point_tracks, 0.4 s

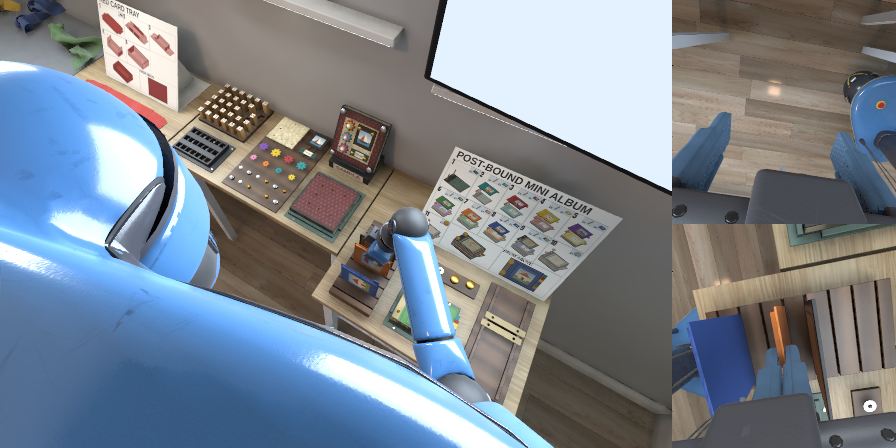R 93 77 853, -23 33 91, 53 -75 40, 5. L -467 -93 887, 0 47 88, 84 47 -25, 94. Base. Camera 938, 0 -47 -88
0: (387.9, 239.4, 0.743)
1: (368.2, 256.3, 0.848)
2: (372.8, 248.8, 0.858)
10: (140.3, 160.3, 0.782)
11: (178.6, 198.2, 0.873)
12: (148.8, 179.5, 0.902)
base: (0.000, 0.000, 0.000)

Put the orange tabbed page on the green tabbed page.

0: (393.7, 230.9, 0.699)
1: (372.7, 249.0, 0.805)
2: (376.5, 242.7, 0.813)
10: (140.3, 160.4, 0.782)
11: (178.6, 198.2, 0.873)
12: (148.8, 179.5, 0.902)
